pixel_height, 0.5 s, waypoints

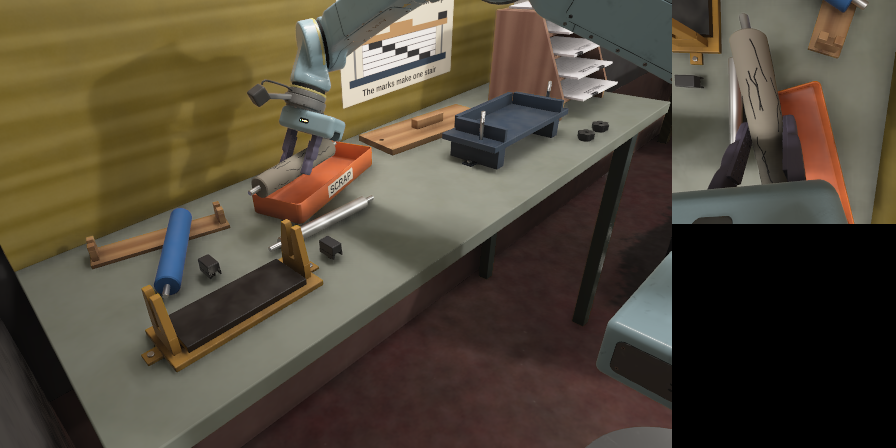R -103 317 737, -35 86 -38, -81 -7 58, 34. Camera 410, -4 52 86, 100 7 0

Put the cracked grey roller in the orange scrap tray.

R305148076501491502466
